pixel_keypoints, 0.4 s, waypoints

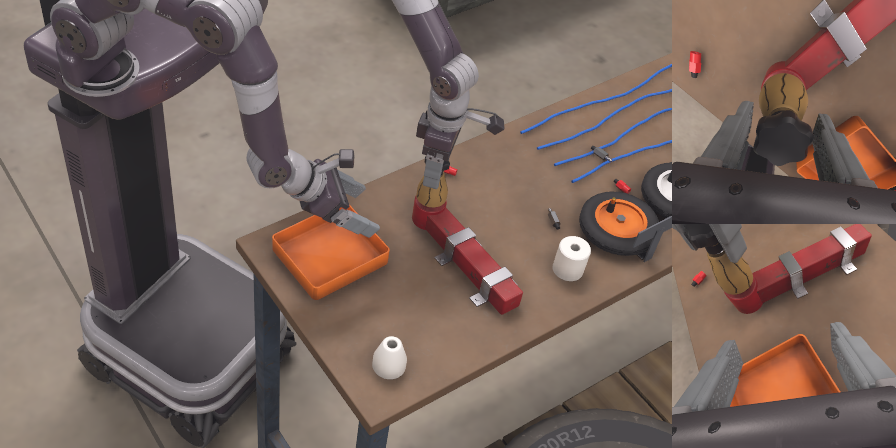R 47 -26 1786, 69 33 64, 24 74 -63, 86. L 186 -102 1865, -6 65 75, -34 70 -63, 58. Base. Camera 1461, 5 -66 -75

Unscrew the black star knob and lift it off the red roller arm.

R478441500 L608345500600433503598400496 B500500500
